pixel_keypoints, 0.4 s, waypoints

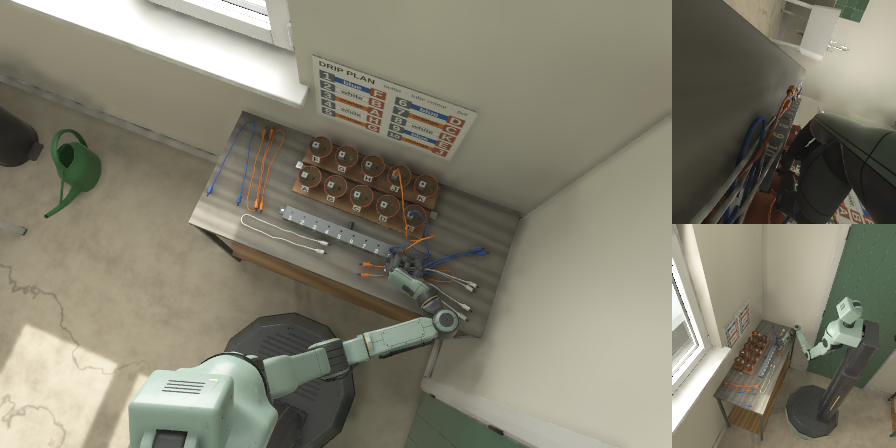R 211 86 1497, 12 -82 56, -99 -13 2, 0, tips 17 44 127, 25 68 132, 8 54 76, -14 52 67. Base. Camera 1519, 0 -24 -97

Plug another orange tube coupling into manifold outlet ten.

R565591502571540502561539502t500500499i500501500m500500500r500500500 B500500500
